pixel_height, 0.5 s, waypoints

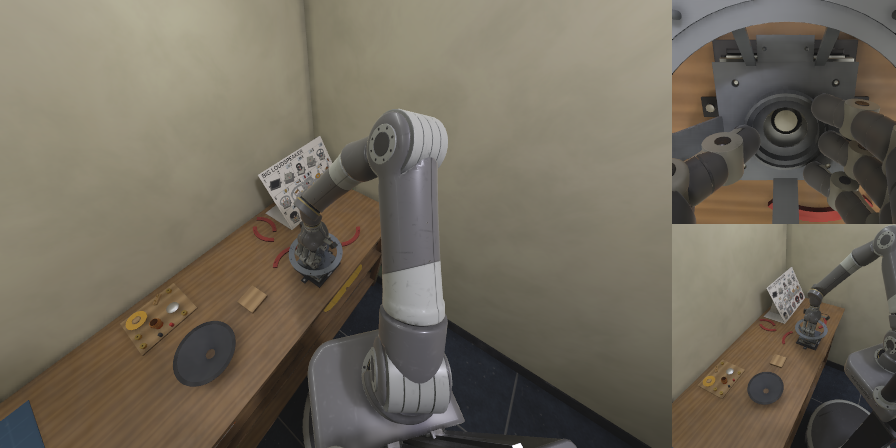R -80 775 510, 0 100 -1, -65 0 -76, 45, tips 0 -31 176, 30 29 179, 0 38 178, -30 28 178. Base. Camera 864, 0 75 66, 100 0 0

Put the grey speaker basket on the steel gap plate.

R315254082501500500485t500532487i500482495m500482496r500484495 B500500500
